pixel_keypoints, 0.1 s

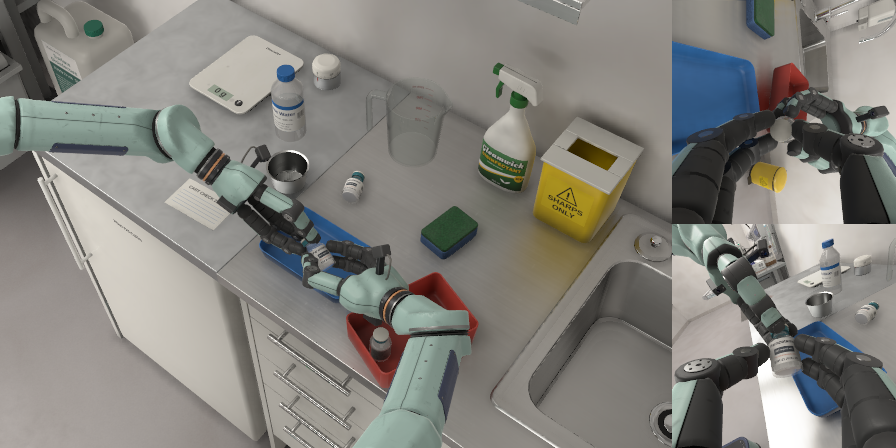R -20 58 1326, -60 -35 72, 80 -14 59, 31, tips 0 -28 176, 15 21 178, -15 31 178. L -53 22 1339, 78 61 14, 36 -26 -90, 15, tips 0 19 176, 15 -19 178, -15 -19 178. Camera 1202, -2 -62 -78

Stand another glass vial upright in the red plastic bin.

R532594501473554499500547502t500497500i500503500m500503500 L412453500471515505467519495t500492497i500508497m500509497
